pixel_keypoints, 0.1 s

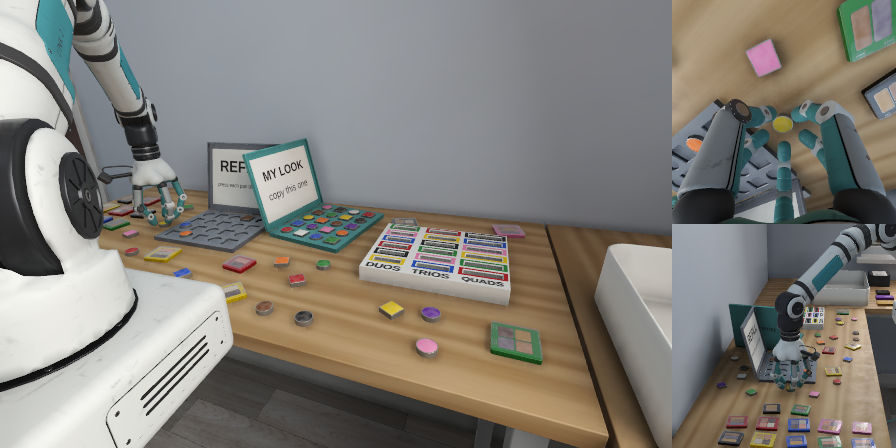R -445 -21 898, 5 92 38, 38 -37 85, 39, tips 0 -28 147, 26 -8 146, 16 23 146, -16 22 146, -26 -8 147. Base. Camera 333, -4 -92 -38

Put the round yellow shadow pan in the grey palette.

R316421502319495505335483498t500503499i499500500m500499500r500499500l502500499 B500500500
